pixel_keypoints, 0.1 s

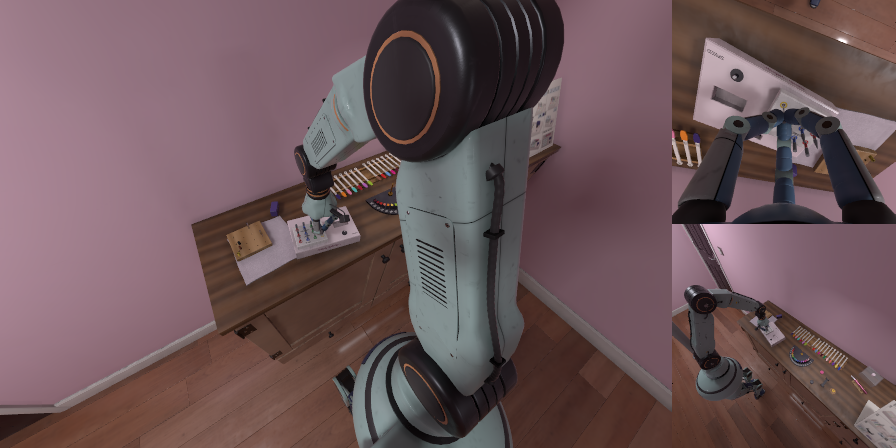R -44 12 689, 0 62 79, -95 25 -19, 0, tips 0 -8 146, 7 4 146, -7 4 146. Base. Head -31 52. Camera 645, 0 -62 -78

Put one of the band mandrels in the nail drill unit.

R482466507487505504484506507t500508496i489494494m511493494 B500500500
